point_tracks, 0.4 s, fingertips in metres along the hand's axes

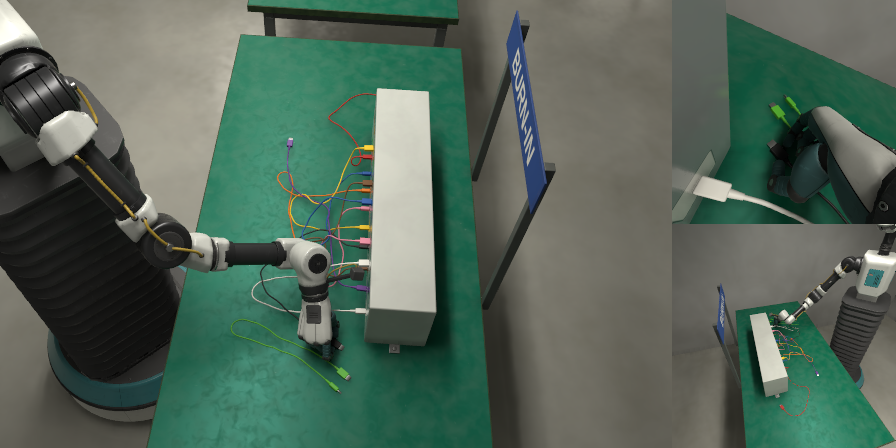R -6 276 1449, 26 59 76, -16 81 -57, 13, tips 19 26 108, 18 63 109, 6 44 64, -10 43 56, -23 41 51. Base. Camera 1344, 3 -57 -82
0: (317.5, 319.0, 1.357)
1: (333.4, 337.4, 1.458)
2: (331.1, 350.5, 1.439)
3 thumb: (0.019, 0.026, 0.108)
4 index: (0.018, 0.063, 0.109)
5 middle: (0.006, 0.044, 0.064)
6 ring: (-0.010, 0.043, 0.056)
7 little: (-0.023, 0.041, 0.051)
base: (0.000, 0.000, 0.000)

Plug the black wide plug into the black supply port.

0: (317.5, 319.3, 1.358)
1: (333.3, 338.2, 1.458)
2: (331.2, 350.4, 1.441)
3 thumb: (0.018, 0.028, 0.107)
4 index: (0.017, 0.065, 0.108)
5 middle: (0.006, 0.043, 0.073)
6 ring: (-0.009, 0.039, 0.063)
7 little: (-0.021, 0.038, 0.057)
